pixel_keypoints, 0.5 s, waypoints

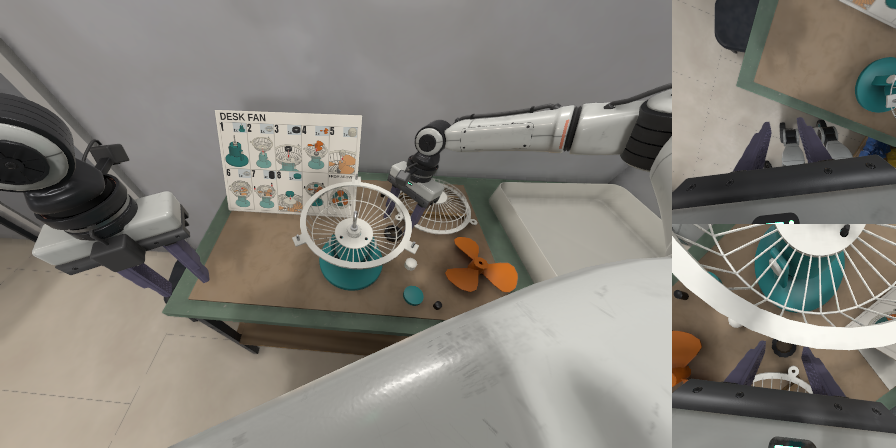R 180 -4 657, -10 68 73, -60 -62 50, 67. L -259 96 382, 0 62 78, 91 -33 27, 49. Base. Head -21 51. Camera 579, 0 -63 -78

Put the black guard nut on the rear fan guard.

R570464554568522549547495546 L300523500 B500500500
